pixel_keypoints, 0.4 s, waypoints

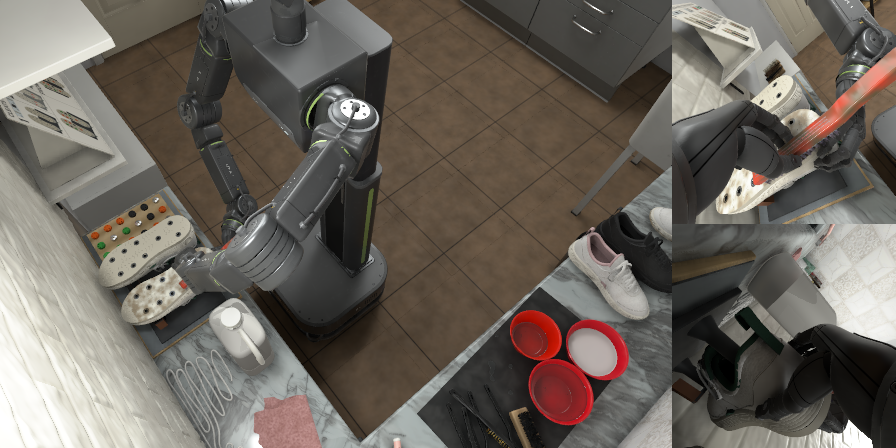R -341 119 1248, -77 52 -37, 63 68 -37, 65, tips 13 -2 105, 18 73 105, 3 77 105, -11 78 102, -23 75 92. L -333 111 1167, 4 46 89, 69 63 -35, 14, tips 15 -26 105, 20 -51 105, 5 -52 105, -9 -36 47, -18 -35 43. Base. Camera 1271, 0 -49 -87

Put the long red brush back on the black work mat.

R409530499363552498377580502t499538496i500483499m500489499r500495500l500498501 L343543497362575499357568495t501476491i498514495m499510496r501502500l501501501 B500500499
